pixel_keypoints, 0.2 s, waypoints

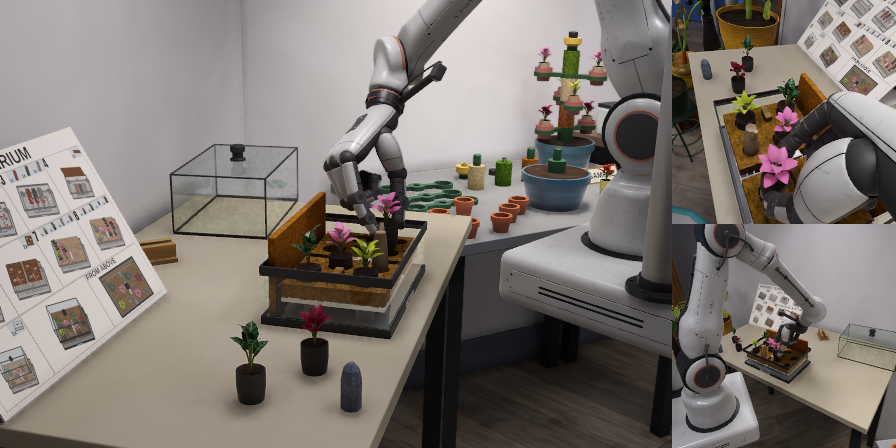R 75 -5 1391, 28 96 -3, -84 22 -50, 11, tips 20 40 177, 31 93 181, 8 52 100, -13 48 94, -28 49 85. Base. Camera 526, 0 -95 -30

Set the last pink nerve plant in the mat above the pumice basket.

R525389501550494499541498503t501505499i500495499m500499501r500500499l501500500 B500500500
